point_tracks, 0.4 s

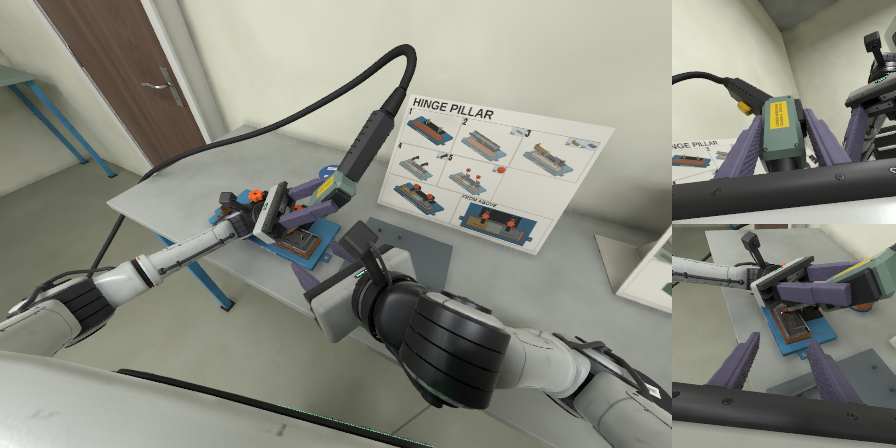R -32 62 396, -46 -11 88, 82 -42 38, 68. L -8 -56 411, 84 -22 -50, -13 81 -57, 56. Base. Head 12 48. Camera 1333, 0 -67 -74
0: (352.6, 280.7, 0.290)
1: (294.6, 270.4, 0.379)
2: (337.1, 246.4, 0.412)
10: (283.3, 208.6, 0.470)
11: (327.9, 208.2, 0.389)
12: (333.5, 177.8, 0.432)
base: (0.000, 0.000, 0.000)
head: (0.201, 0.838)

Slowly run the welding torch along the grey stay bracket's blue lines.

0: (352.8, 281.0, 0.289)
1: (294.7, 270.5, 0.379)
2: (337.2, 246.5, 0.412)
10: (286.3, 208.1, 0.468)
11: (331.0, 206.9, 0.388)
12: (336.6, 179.9, 0.424)
head: (0.199, 0.838)
